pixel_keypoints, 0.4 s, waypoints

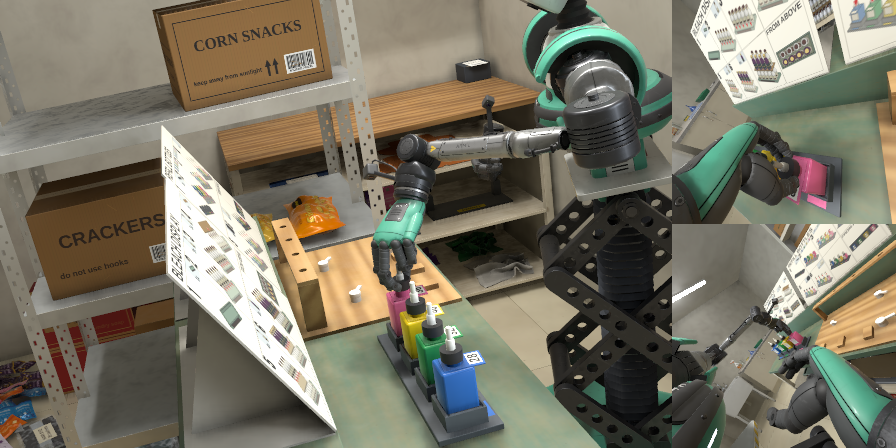R 372 -140 1716, 44 25 -86, -88 31 -37, 51, tips 15 14 124, 24 80 126, 6 80 125, -10 40 66, -21 39 60. L 108 96 1364, 20 94 29, 62 -35 70, 24, tips 17 -23 124, 24 -62 126, 7 -63 125, -10 -43 56, -22 -42 51. Base. Camera 707, -17 -92 -34

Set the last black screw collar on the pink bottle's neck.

R637387500681397499657408500t500500500i500500500m499499500r500500500l500500500 L552485501570581490554585513t501469489i498515495m499515493r500500500l500500500 B500500500
